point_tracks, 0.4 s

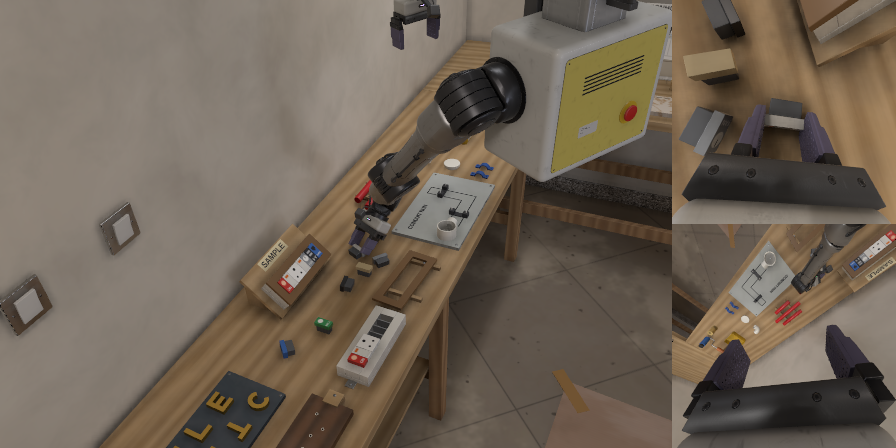R 199 -467 1536, 9 79 60, -86 36 -35, 94. L 74 68 1858, -48 87 12, -62 -43 66, 44. Base. Camera 1208, -9 -79 -60
0: (414.0, -12.4, 1.464)
1: (433.0, 30.8, 1.556)
2: (395.7, 42.6, 1.517)
10: (378.6, 210.8, 1.844)
11: (352.6, 240.6, 1.879)
12: (366.1, 250.2, 1.837)
base: (0.000, 0.000, 0.000)

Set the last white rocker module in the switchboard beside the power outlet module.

10: (378.6, 206.5, 1.815)
11: (354.7, 238.0, 1.852)
12: (364.2, 245.4, 1.812)
